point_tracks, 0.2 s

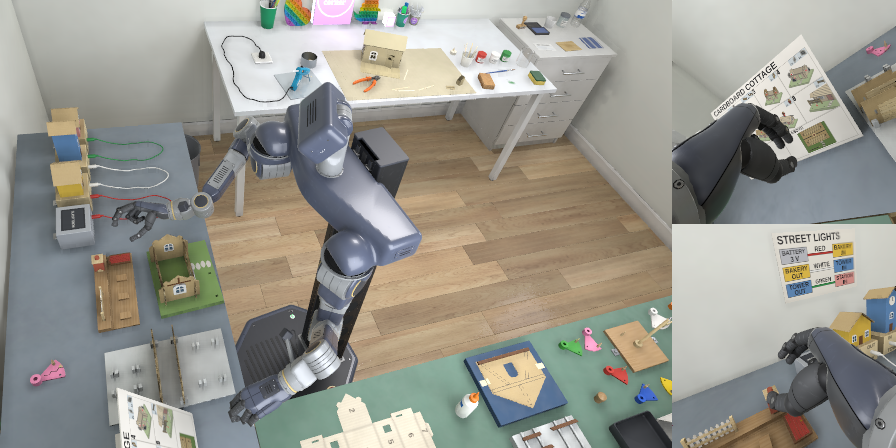R -630 18 1517, -66 74 -14, -73 -67 -12, 50, tips 15 14 124, 24 79 125, 6 79 126, -10 40 66, -21 40 60. L -219 444 1202, -45 70 55, 76 -2 65, 18, tips 15 -30 125, 23 -63 125, 6 -63 126, -9 -40 65, -22 -39 60. Base. Camera 2147, 17 -65 -74
0: (152.5, 199.6, 1.534)
1: (133.1, 236.9, 1.521)
2: (114.8, 221.2, 1.513)
3: (0.015, 0.014, 0.124)
4: (0.024, 0.079, 0.125)
5: (0.006, 0.079, 0.126)
6: (-0.010, 0.040, 0.066)
7: (-0.021, 0.040, 0.060)
10: (261.2, 384.1, 1.136)
11: (249.3, 408.8, 1.215)
12: (235.1, 413.1, 1.190)
13: (0.015, -0.030, 0.125)
14: (0.023, -0.063, 0.125)
15: (0.006, -0.063, 0.126)
16: (-0.009, -0.040, 0.065)
17: (-0.022, -0.039, 0.060)
base: (0.000, 0.000, 0.000)

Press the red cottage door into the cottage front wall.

0: (149.7, 202.1, 1.519)
1: (130.1, 239.0, 1.521)
2: (112.8, 222.5, 1.517)
7: (-0.021, 0.040, 0.059)
10: (261.1, 384.2, 1.136)
11: (249.3, 408.7, 1.215)
12: (234.9, 413.1, 1.190)
14: (0.024, -0.063, 0.125)
16: (-0.009, -0.040, 0.066)
